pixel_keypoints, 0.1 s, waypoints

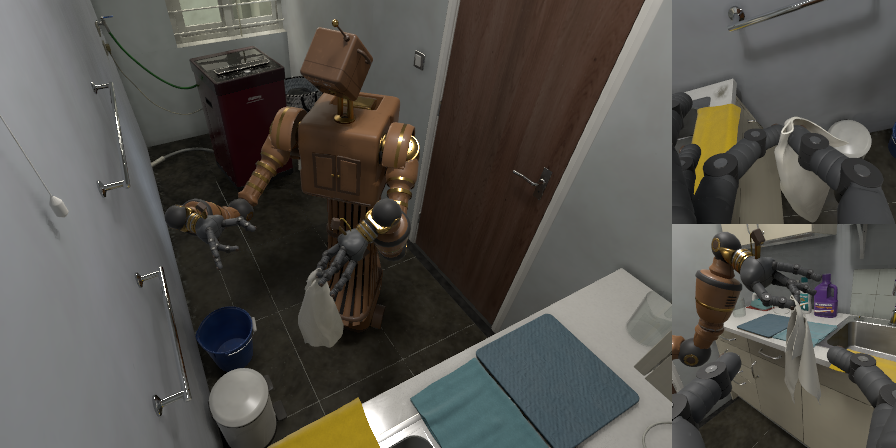R -269 40 1106, 92 26 -30, -40 62 -68, 70, tips 0 -44 145, 23 102 129, 0 43 147, -23 103 129. L -39 127 1022, -74 67 5, -28 -38 88, 0, tips 0 11 146, 23 -77 145, 0 -5 148, -23 -77 145. Camera 1998, -1 -74 -67

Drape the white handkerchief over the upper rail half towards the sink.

R372503500416504503396537497t500500500i500500500m500500500r500500500 L492506517453534521454543517t500476487i500500500m500537475r500499500
